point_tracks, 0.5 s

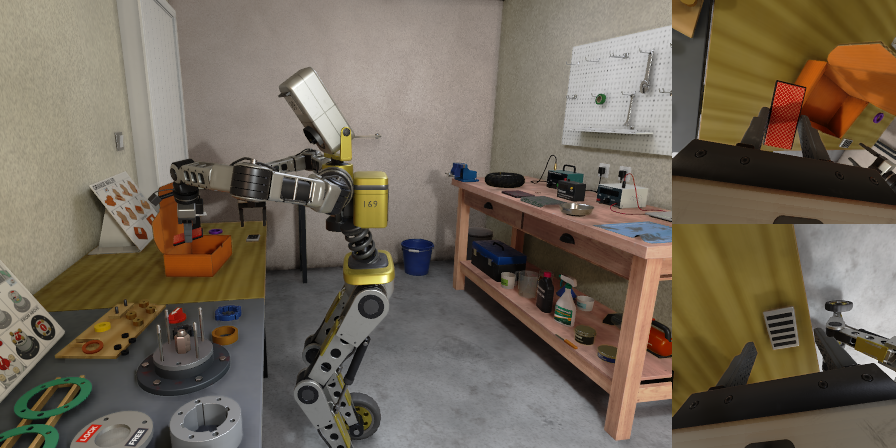R -347 -2 1838, 1 97 24, 99 -3 10, 80. L -439 28 1299, -14 81 56, -26 -58 77, 41. Base. Camera 514, -1 -97 -24
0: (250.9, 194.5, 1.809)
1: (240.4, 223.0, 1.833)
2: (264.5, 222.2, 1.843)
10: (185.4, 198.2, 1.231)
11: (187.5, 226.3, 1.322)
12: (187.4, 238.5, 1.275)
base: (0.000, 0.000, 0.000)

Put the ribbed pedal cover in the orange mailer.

0: (251.1, 195.3, 1.809)
1: (240.5, 223.7, 1.833)
2: (264.6, 223.0, 1.843)
10: (185.4, 198.1, 1.231)
11: (187.5, 227.8, 1.316)
12: (187.5, 236.7, 1.282)
